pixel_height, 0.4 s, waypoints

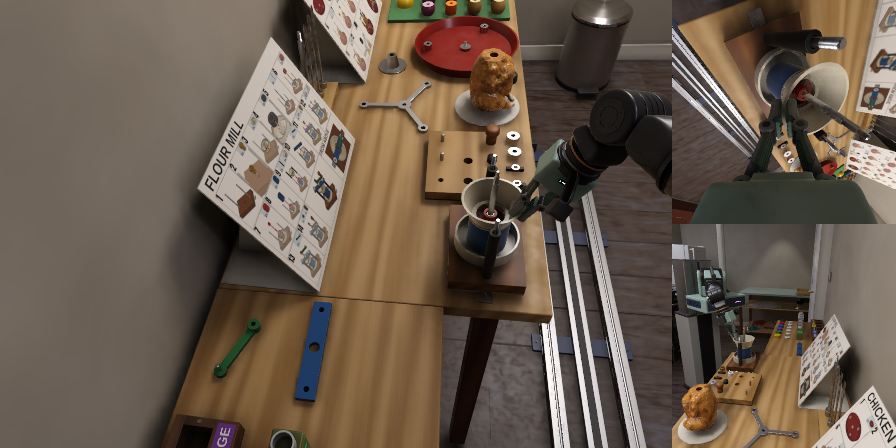R 236 644 550, -40 90 17, -82 -43 38, 5. Camera 779, -8 76 64, 99 11 0

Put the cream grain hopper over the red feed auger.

R521208134499500500528
